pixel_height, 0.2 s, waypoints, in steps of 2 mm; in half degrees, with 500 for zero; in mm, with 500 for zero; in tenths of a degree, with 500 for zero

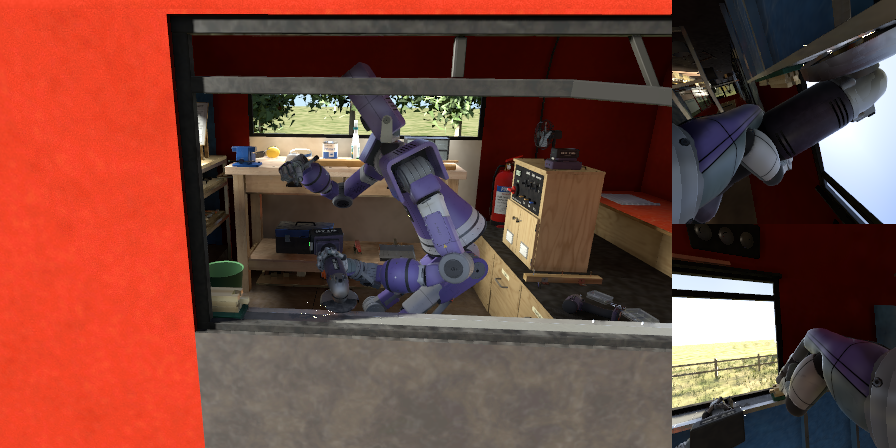R -144 296 1558, 27 54 -80, -58 -57 -58, 0, tips 21 44 80, 18 48 125, 6 43 74, -10 40 66. L -21 446 1243, -27 -86 -43, 92 -37 16, 0, tips 18 -41 117, 23 -68 122, 4 -30 96, -8 -31 95. Base. Camera 1293, 0 28 96, 100 -1 0

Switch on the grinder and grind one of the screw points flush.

R295182498501500501500t500500500i499501500m500500500r500500501 L326249426503501500500t502478491i500505499m499505495r501504496 B500500500
